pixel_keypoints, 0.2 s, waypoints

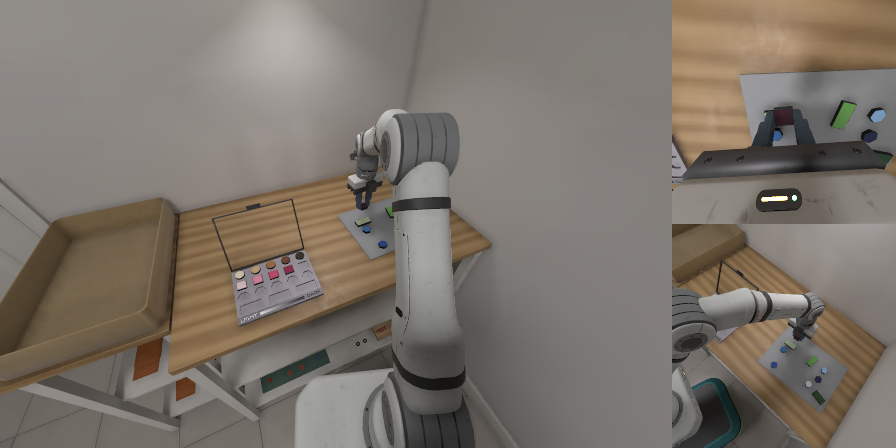R 97 -72 856, 0 72 69, 87 -34 35, 26. Base. Camera 1408, 0 -73 -69

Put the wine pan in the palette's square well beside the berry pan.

R508447422502493431511489428 B500500501
